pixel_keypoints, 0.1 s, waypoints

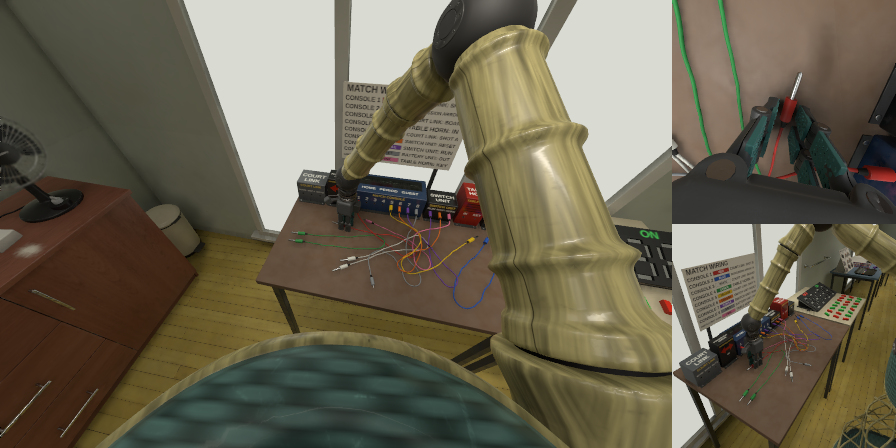R 41 1 917, 0 67 74, 37 -69 63, 24. Base. Camera 697, 0 -67 -74

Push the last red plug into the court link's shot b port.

R510467503507503506510495498 B500500500
